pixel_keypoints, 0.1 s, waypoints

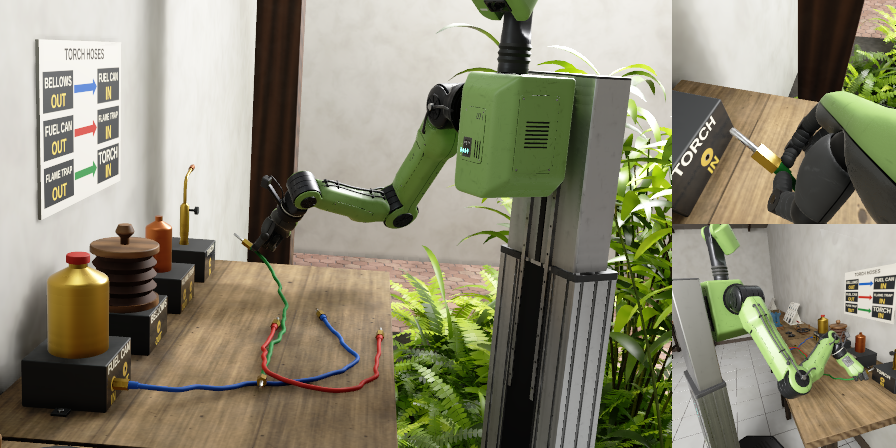R -199 68 1992, -60 80 3, 3 -2 100, 1, tips 18 34 107, 19 54 109, 6 45 62, -10 43 55. Base. Camera 558, 6 -98 -21

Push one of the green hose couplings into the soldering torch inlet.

R435484501414551506416550502t502516491i502486490m500499501r500500500 B500500500
